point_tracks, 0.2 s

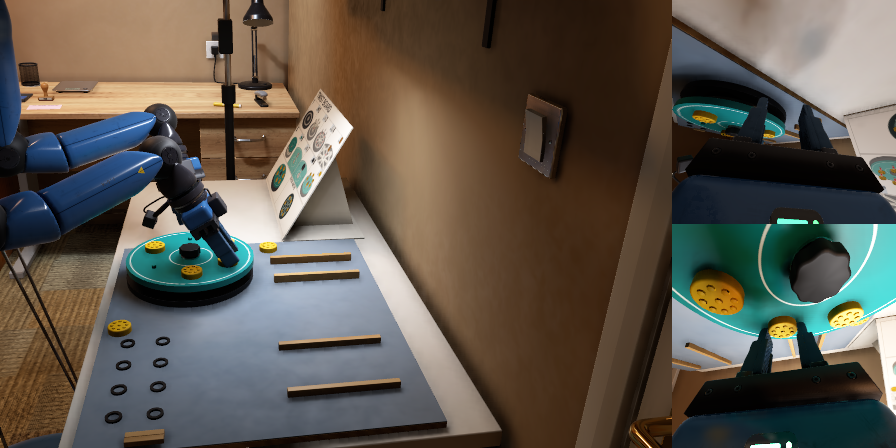R -201 56 1206, 47 77 44, -18 -40 90, 36. L -310 -18 1391, 35 94 -6, 74 -23 63, 45. Base. Camera 1388, 4 -92 -39
0: (192.4, 203.0, 1.154)
1: (228.9, 259.4, 1.181)
2: (227.8, 246.3, 1.231)
10: (174.3, 163.3, 1.398)
11: (205.6, 211.3, 1.412)
12: (179.3, 218.0, 1.370)
base: (0.000, 0.000, 0.000)

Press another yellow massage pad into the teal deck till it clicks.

0: (194.3, 210.1, 1.159)
1: (229.9, 265.3, 1.190)
2: (229.0, 254.4, 1.232)
10: (174.9, 163.6, 1.399)
11: (206.2, 211.6, 1.412)
12: (180.0, 218.3, 1.371)
